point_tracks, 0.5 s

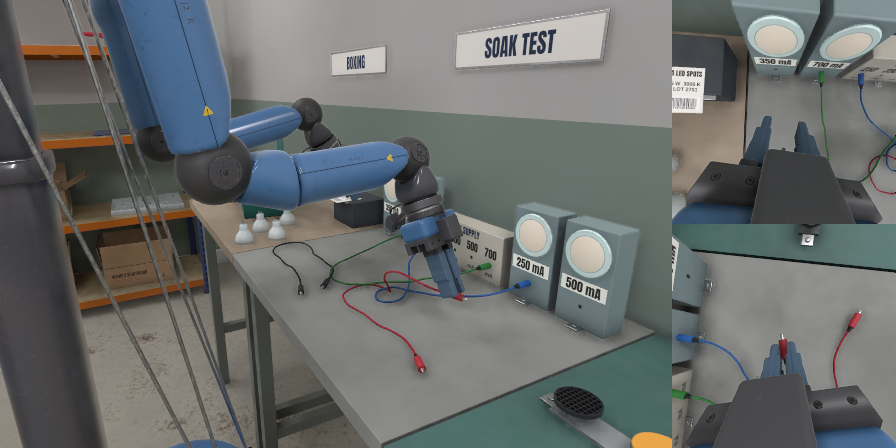R 188 105 742, 32 95 -3, -71 22 -67, 10. L 40 -78 1131, 49 78 40, 31 27 -91, 35. Base. Camera 392, -2 -96 -29
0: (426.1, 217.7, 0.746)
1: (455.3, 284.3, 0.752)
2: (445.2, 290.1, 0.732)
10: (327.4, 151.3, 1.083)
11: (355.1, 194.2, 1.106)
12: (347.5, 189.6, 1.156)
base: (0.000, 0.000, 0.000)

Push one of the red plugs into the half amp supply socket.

0: (419.3, 207.9, 0.793)
1: (447.4, 267.4, 0.812)
2: (445.2, 271.5, 0.795)
10: (298.6, 149.7, 1.112)
11: (325.4, 192.2, 1.130)
12: (320.6, 187.6, 1.181)
